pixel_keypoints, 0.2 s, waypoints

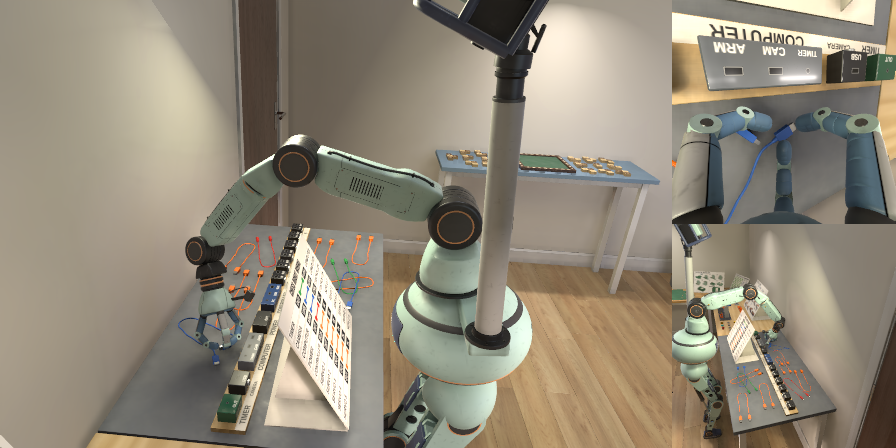R -279 311 1256, 21 98 -4, -59 9 -80, 30, tips 0 -23 133, 19 11 133, -20 11 132. Base. Camera 843, 4 -91 -41

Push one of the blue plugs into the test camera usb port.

R374618495392683498375694492t500500500i500500500m500500500 B500500500
